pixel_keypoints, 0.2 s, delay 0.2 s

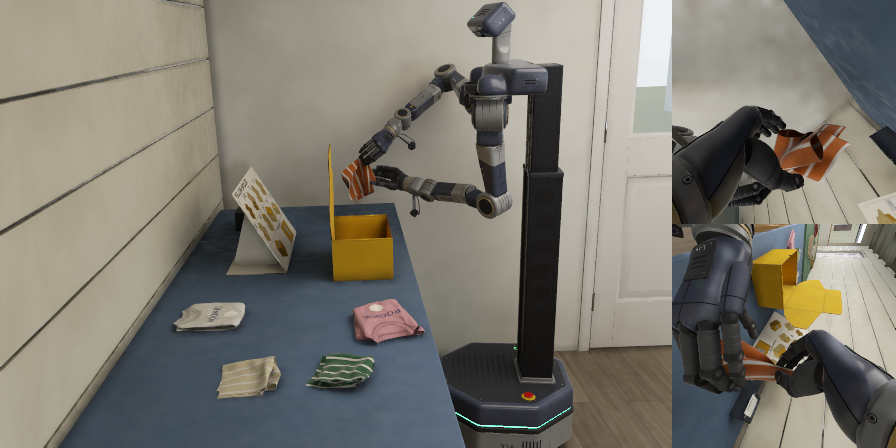R 113 -239 2477, -76 62 20, -2 29 -96, 2, tips 16 42 123, 21 58 125, 4 60 124, -13 55 121, -27 57 109. L 143 -170 2496, -99 -14 1, -5 29 -96, 78, tips 15 0 124, 21 -93 125, 4 -93 125, -12 -94 121, -28 -95 107. Base. Camera 728, -4 -96 -29

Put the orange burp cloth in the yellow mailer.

R552375500528405498528406502t500506498i500494498m500498499r500500500l500500500 L560438500529435502529428498t500500500i500501500m500501500r500500500l500500501
